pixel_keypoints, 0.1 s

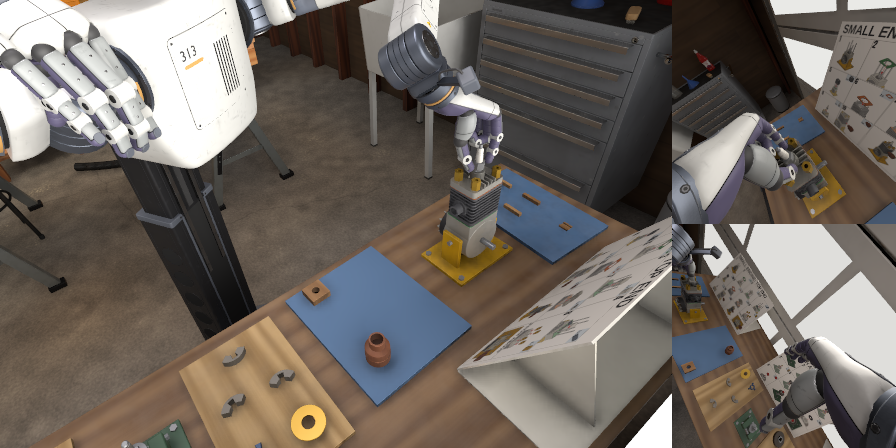R -221 -94 401, 10 74 67, 91 20 -37, 96, tips 15 -12 123, 21 106 124, 4 106 125, -13 107 122, -28 104 102. L 244 -109 738, 20 84 50, -88 38 -28, 14, tips 16 -27 124, 15 -68 125, 6 -43 74, -10 -40 66, -21 -39 60. Base. Camera 668, -10 -74 -67

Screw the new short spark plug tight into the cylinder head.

R188136503 L638299501632409501649398503t500500500i500500500m500499500r500500500l500500500 B500500500
